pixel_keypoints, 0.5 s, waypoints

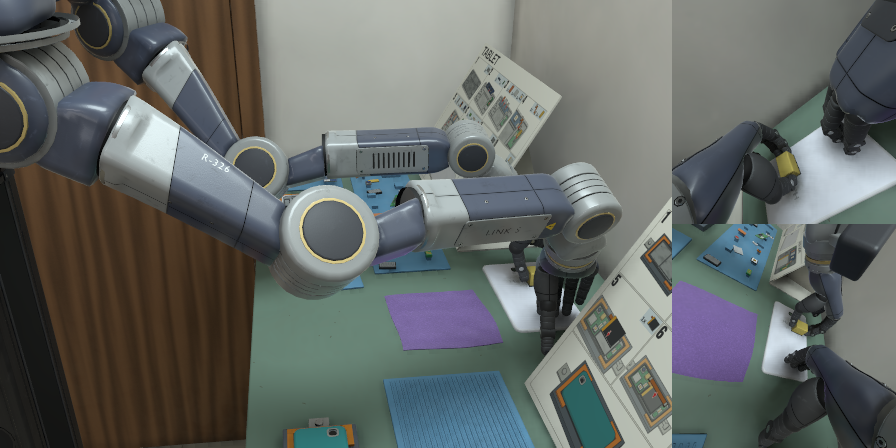R 284 137 908, 1 95 32, 27 -31 91, 96, tips 15 -12 123, 21 106 124, 4 106 126, -13 107 122, -28 104 102. L 313 75 1043, 5 90 44, -100 8 -5, 27, tips 15 -27 124, 24 -69 125, 7 -69 125, -10 -43 56, -22 -42 51. Base. Camera 559, -3 -90 -44

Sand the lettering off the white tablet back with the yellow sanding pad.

R716537505707692500705637501t500500500i500500500m501494502r500500500 L704472506687577506708575506t504463484i497520493m498518492r500501500l500500500 B500500500
